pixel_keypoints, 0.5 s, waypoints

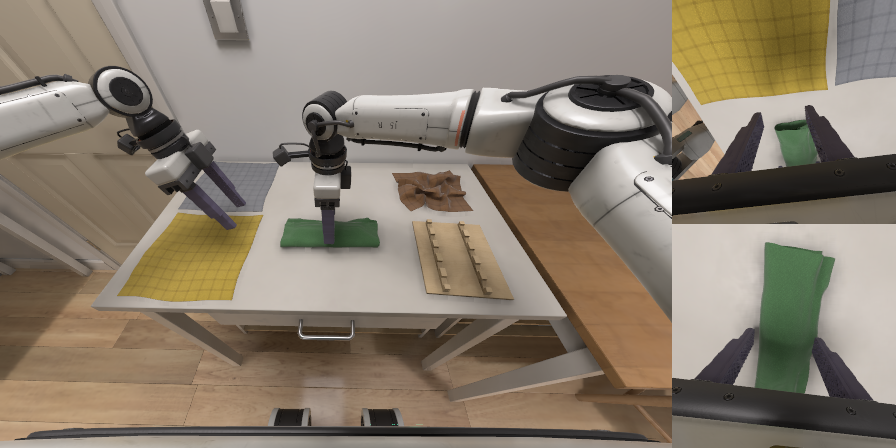R -15 0 552, 0 67 74, 2 -74 67, 84. L -232 -27 510, 32 64 70, 2 -74 67, 60. Base. Head 0 48. Camera 1260, 0 -67 -74

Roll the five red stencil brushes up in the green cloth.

R493455541493532537494487532 L351425511400467503389505504 B500500500
